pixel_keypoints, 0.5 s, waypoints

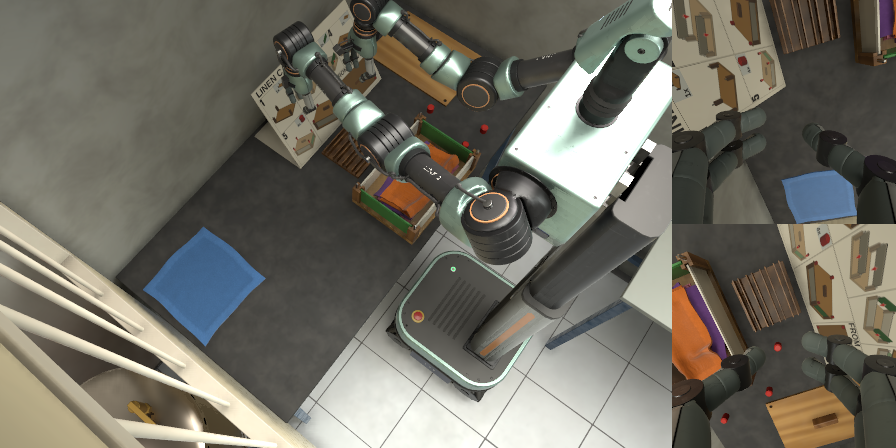R 58 -403 1500, -8 42 90, -55 -78 31, 29, tips 0 -24 145, 12 22 146, -12 22 147. L -89 -312 1465, 1 37 93, 55 78 -31, 29, tips 0 24 145, 12 -22 147, -12 -22 147. Base. Camera 2368, -2 -38 -93

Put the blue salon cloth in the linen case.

R524225499525284498513263499t500500500i500500500m500500500 L459279499468329500459312499t500500500i500500500m500500500 B509625525
